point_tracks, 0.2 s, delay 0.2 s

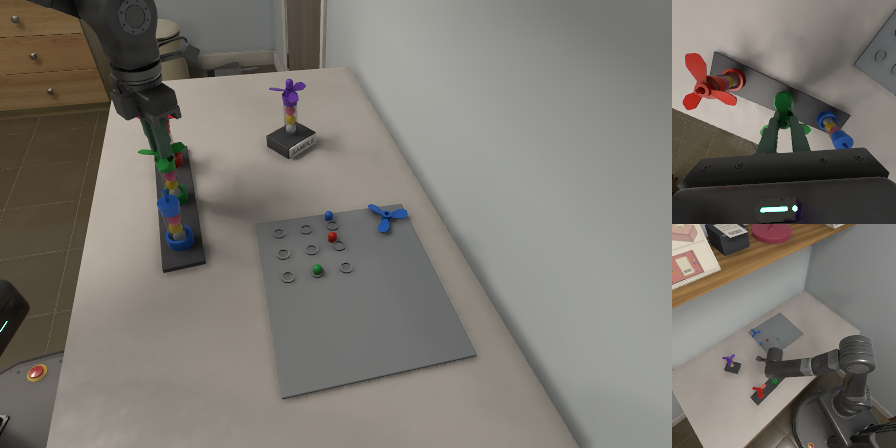R -302 -132 717, -5 69 72, 75 51 -43, 17. Base. Camera 573, 5 -69 -72
0: (139.9, 80.6, 0.631)
1: (153.5, 141.5, 0.725)
2: (165.8, 150.6, 0.709)
base: (0.000, 0.000, 0.000)

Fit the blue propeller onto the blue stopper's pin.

0: (138.9, 78.3, 0.628)
1: (151.1, 138.3, 0.725)
2: (167.0, 150.2, 0.705)
